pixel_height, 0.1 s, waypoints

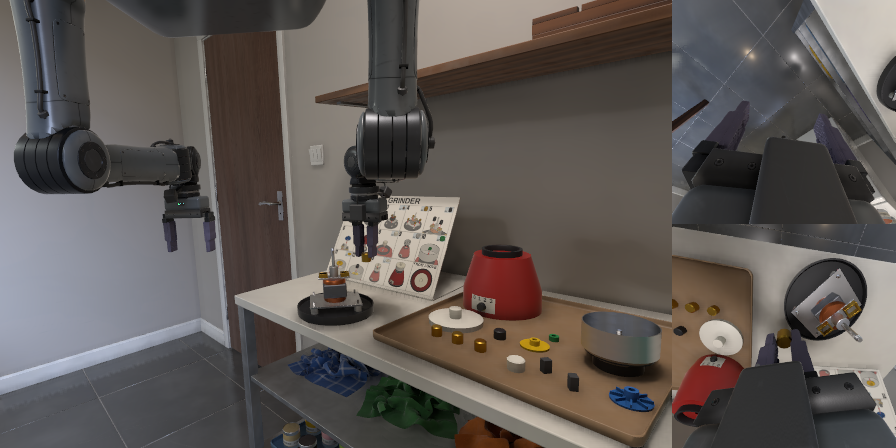R 62 197 904, 0 100 0, -87 0 50, 22. L -367 176 958, 0 100 0, 98 0 -20, 94. Base. Camera 365, -1 14 99, 100 5 0

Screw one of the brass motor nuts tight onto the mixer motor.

R335231208500416500494 L190245189500499500500 B500500500
